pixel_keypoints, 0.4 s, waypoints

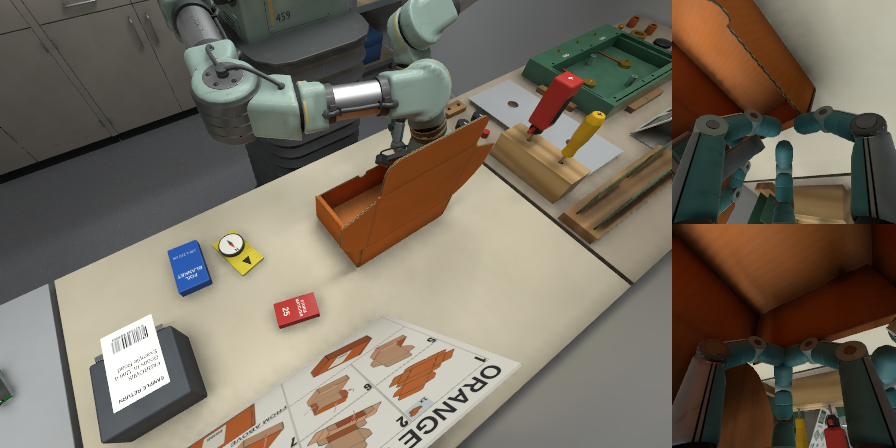R 210 -86 663, 34 48 81, 40 -85 34, 0, tips 0 -8 130, 5 4 130, -8 4 130. L 155 -152 690, 8 79 61, -40 -53 75, 18, tips 0 19 133, 10 -6 133, -18 -10 132. Base. Camera 578, 1 -55 -84

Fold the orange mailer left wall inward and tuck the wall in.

R591388524595451520598439520t500501502i501497501m499498501 L573317511566396506574404514t500496498i491505497m504502498 B500499500
